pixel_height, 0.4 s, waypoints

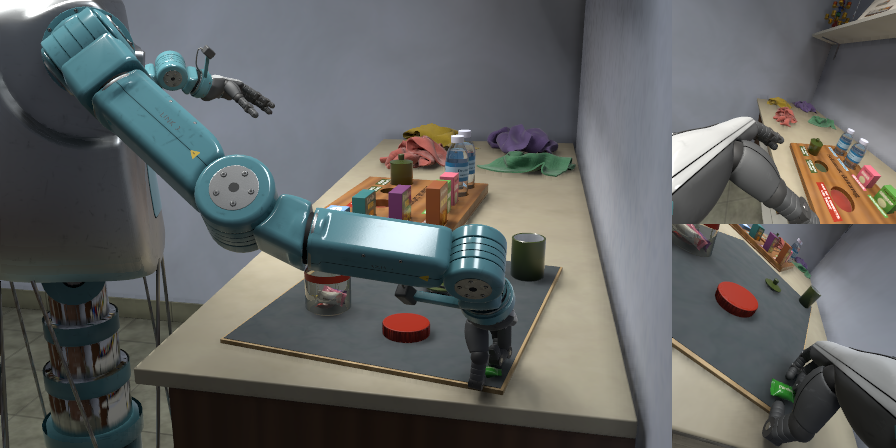R 188 479 906, 0 100 0, 49 0 87, 22, tips 16 21 106, 17 73 107, 6 44 74. L -177 237 1769, 80 57 -17, -21 0 -98, 96, tips 15 12 123, 21 -106 124, 4 -106 125. Base. Camera 484, -1 28 96, 100 2 0

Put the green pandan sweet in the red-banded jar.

R486378005500500500493t501505500i501494500m500501499 L261109247
